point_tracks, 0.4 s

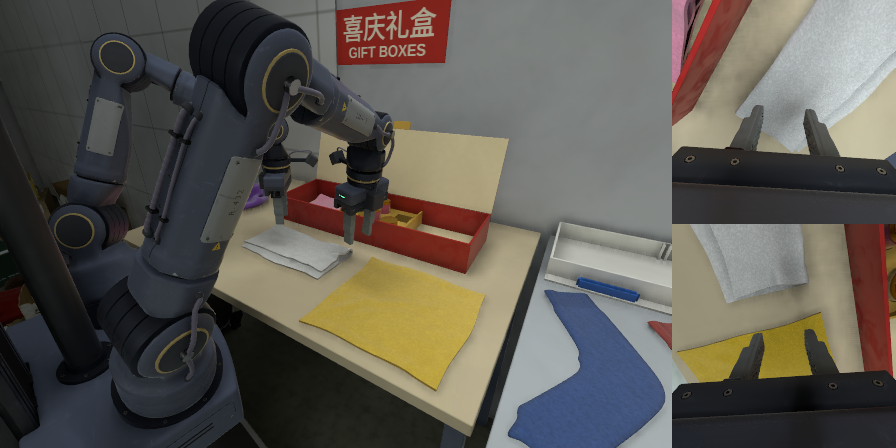R 47 20 723, -5 85 52, 73 -33 60, 45. L -141 -23 876, 2 90 43, -4 43 -90, 45. Base. Camera 433, -3 -90 -44
0: (362.2, 181.3, 0.661)
1: (346.3, 237.8, 0.704)
2: (367.3, 227.4, 0.743)
10: (276.4, 169.4, 0.824)
11: (278.4, 219.4, 0.847)
12: (283.0, 209.2, 0.905)
base: (0.000, 0.000, 0.000)

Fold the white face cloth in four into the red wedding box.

0: (376.1, 180.8, 0.614)
1: (354.9, 238.7, 0.665)
2: (378.9, 229.1, 0.699)
10: (277.6, 169.4, 0.804)
11: (283.5, 220.9, 0.825)
12: (280.7, 209.9, 0.887)
